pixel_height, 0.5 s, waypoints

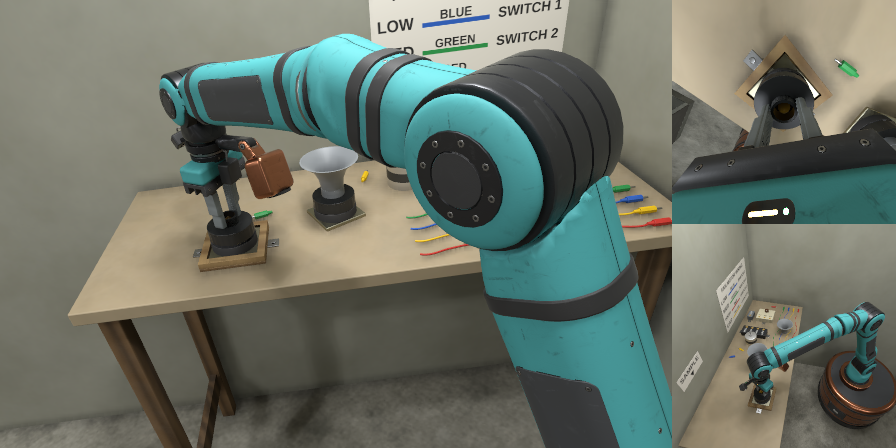R -248 438 733, 0 100 0, 45 0 89, 34. Camera 514, -6 55 84, 99 11 0

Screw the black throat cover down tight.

R227214076500387500515
